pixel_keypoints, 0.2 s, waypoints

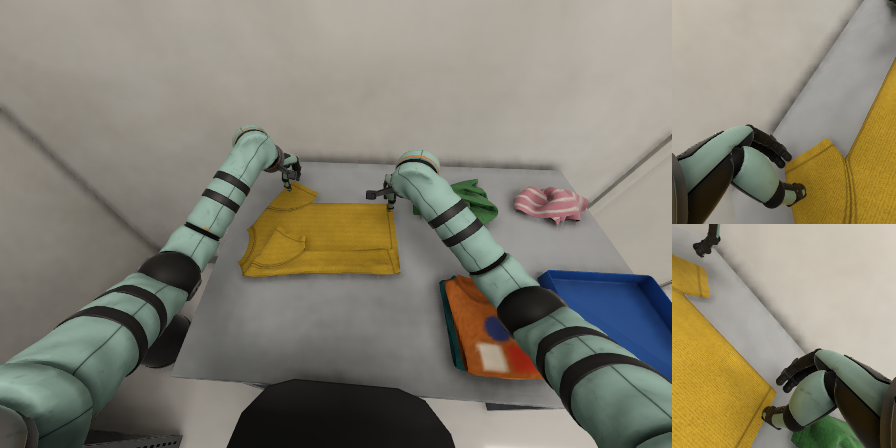R 138 -59 658, 1 61 79, 3 -79 61, 29, tips 13 18 104, 18 60 105, 3 61 105. L -122 -118 707, 1 61 79, -32 75 -58, 31, tips 13 -17 105, 17 -61 106, 4 -61 106. Base. Camera 547, -1 -61 -79

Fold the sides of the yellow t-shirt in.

R558410521551475515549452521t500500500i500501500m500501500 L451379526453442521463423525t500500500i500500500m500500500 B500500500
